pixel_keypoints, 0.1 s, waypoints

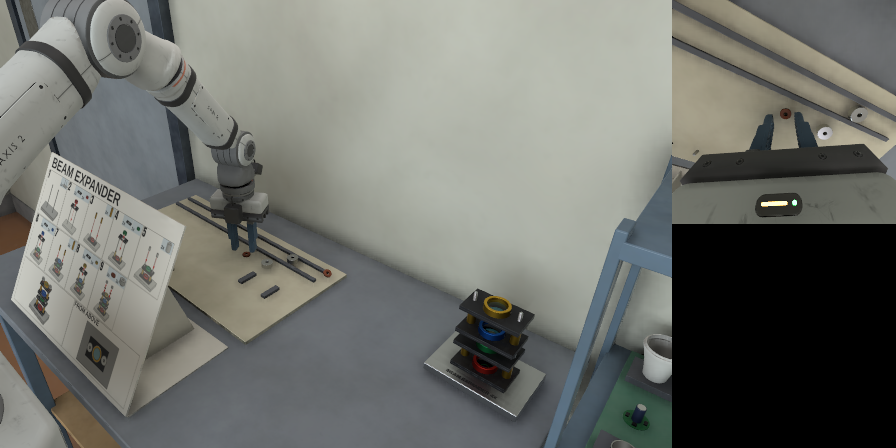R -199 45 1096, 0 86 50, 98 10 -18, 29. Base. Camera 629, 0 -86 -51

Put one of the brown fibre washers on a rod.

R405462506399532506421536506 B500500499
